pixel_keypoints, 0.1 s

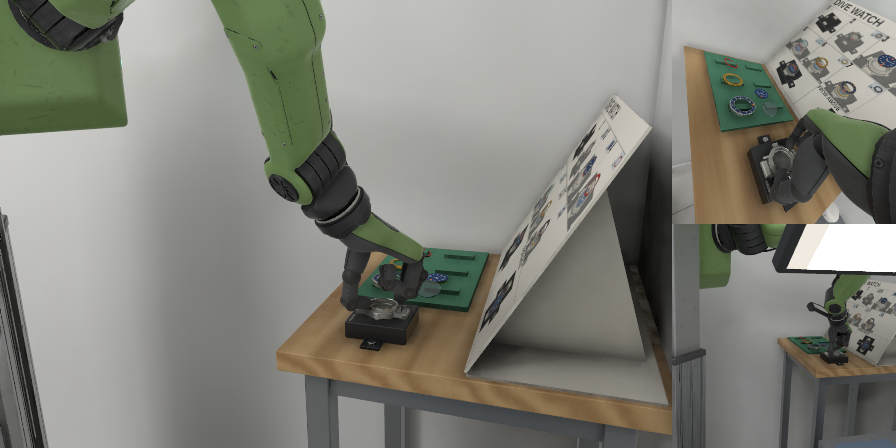R 58 105 743, -1 95 32, 93 -11 35, 20, tips 17 23 107, 17 70 108, 6 45 63, -10 43 56. Base. Camera 331, -3 -96 -27

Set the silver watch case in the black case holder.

R549487501529628500561620502t500497500i500502500m500500500r500499500 B500500500
